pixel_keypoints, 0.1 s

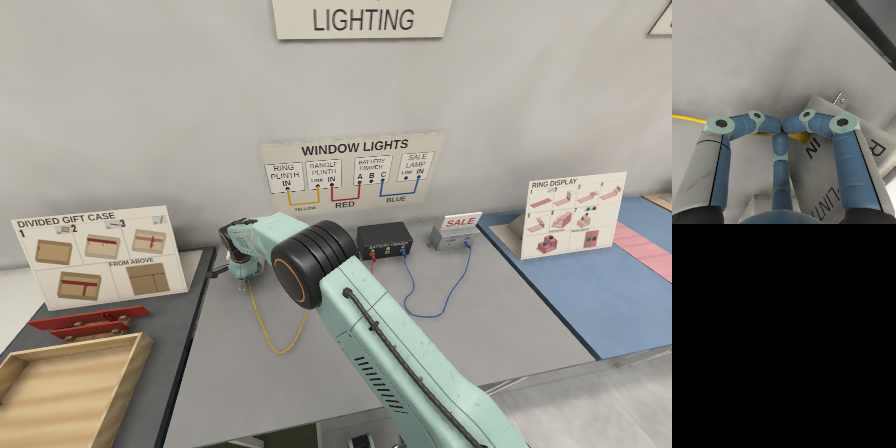R -313 188 783, -22 63 74, -13 -77 62, 6, tips 0 -12 134, 10 2 133, -11 2 133. Base. Head -9 43. Camera 705, 0 -73 -68

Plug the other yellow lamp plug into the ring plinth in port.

R406553499408597476411563522t500468512i527518512m472519513 E500500
